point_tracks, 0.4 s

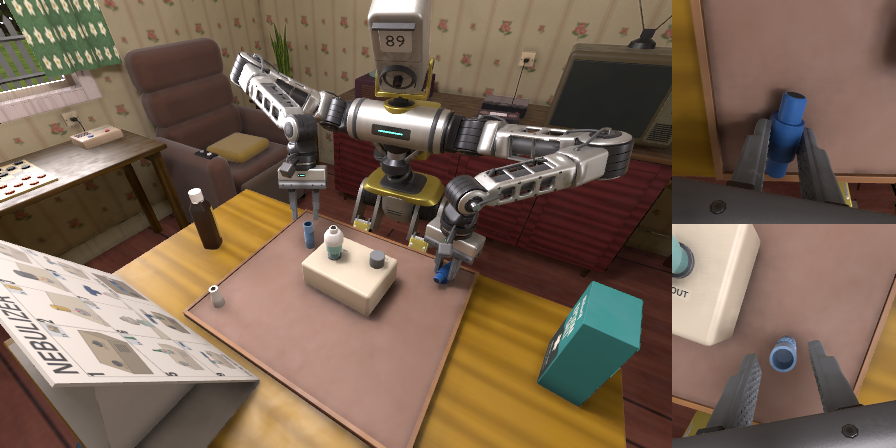R -77 -24 788, 1 92 39, -100 -2 7, 42. L 253 108 728, 3 79 62, -72 -41 56, 24. Base. Camera 584, -3 -79 -62
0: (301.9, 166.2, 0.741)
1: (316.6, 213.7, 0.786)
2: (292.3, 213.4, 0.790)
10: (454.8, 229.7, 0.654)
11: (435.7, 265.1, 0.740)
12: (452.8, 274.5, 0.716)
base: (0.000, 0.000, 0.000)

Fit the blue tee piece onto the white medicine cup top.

0: (277.9, 178.3, 0.706)
1: (290.1, 230.1, 0.739)
2: (265.6, 226.8, 0.750)
10: (454.7, 229.3, 0.653)
11: (437.6, 265.9, 0.737)
12: (450.5, 273.0, 0.718)
